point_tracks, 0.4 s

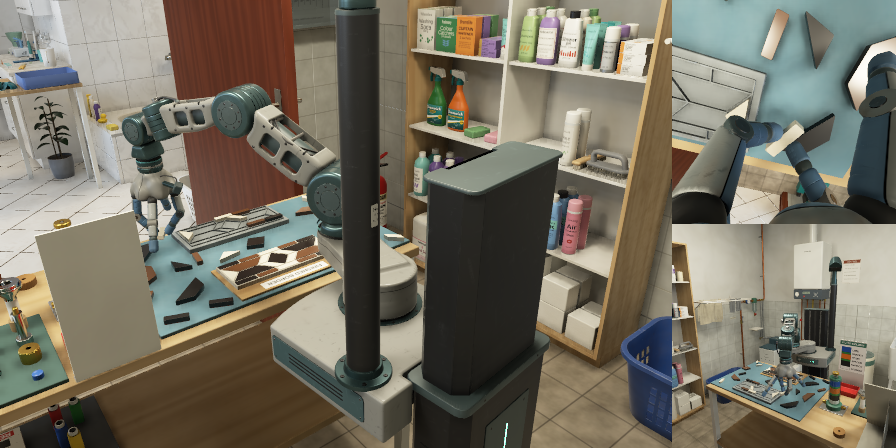R -437 12 1415, 2 90 44, -99 8 -11, 12, tips 0 -15 157, 116 0 145, 0 16 157, -117 0 144. Base. Camera 1510, -3 -91 -42
0: (152.5, 183.5, 1.361)
1: (167.2, 227.4, 1.416)
2: (154.0, 228.5, 1.413)
3: (0.000, -0.015, 0.157)
4: (0.116, 0.000, 0.145)
5: (0.000, 0.016, 0.157)
6: (-0.117, 0.000, 0.144)
base: (0.000, 0.000, 0.000)

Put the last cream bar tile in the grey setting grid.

0: (199.9, 175.2, 1.404)
1: (209.4, 219.8, 1.450)
2: (203.5, 218.4, 1.459)
3: (0.000, -0.013, 0.156)
5: (0.000, 0.013, 0.156)
6: (-0.116, 0.000, 0.145)
